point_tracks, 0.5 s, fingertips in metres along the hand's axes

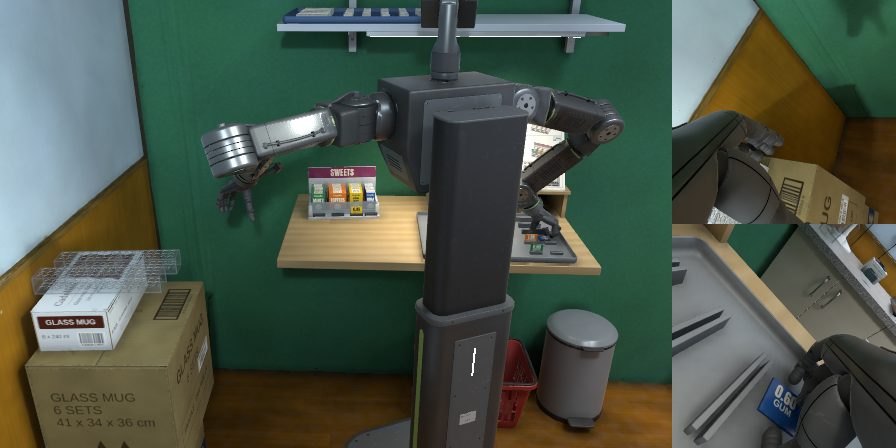R 644 47 1887, 1 92 40, 100 -4 7, 27, tips 13 12 91, 13 67 91, 5 37 62, -9 34 55, -18 33 50. L -258 -32 1629, 1 92 40, 72 27 -64, 81, tips 13 10 103, 18 -89 104, 3 -90 105, -11 -90 102, -24 -88 86. Base. Camera 802, 0 -92 -40
0: (546.8, 202.4, 1.839)
1: (534.4, 238.5, 1.885)
2: (549.0, 237.9, 1.889)
3 thumb: (0.013, 0.012, 0.091)
4 index: (0.013, 0.067, 0.091)
5 middle: (0.005, 0.037, 0.062)
6 ring: (-0.009, 0.034, 0.055)
7 little: (-0.018, 0.033, 0.050)
10: (235.9, 168.7, 1.581)
11: (250.9, 216.2, 1.597)
12: (227.7, 206.5, 1.661)
13 thumb: (0.013, 0.010, 0.103)
14 index: (0.018, -0.089, 0.104)
15 middle: (0.003, -0.090, 0.105)
16 ring: (-0.011, -0.090, 0.102)
17 little: (-0.024, -0.088, 0.086)
base: (0.000, 0.000, 0.000)

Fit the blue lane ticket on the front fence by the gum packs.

0: (546.7, 202.8, 1.840)
1: (535.7, 238.9, 1.886)
2: (547.5, 238.4, 1.889)
3 thumb: (0.013, 0.016, 0.091)
4 index: (0.014, 0.058, 0.091)
5 middle: (0.005, 0.037, 0.063)
7 little: (-0.018, 0.033, 0.049)
10: (235.9, 168.7, 1.581)
11: (250.9, 216.1, 1.597)
12: (227.7, 206.4, 1.661)
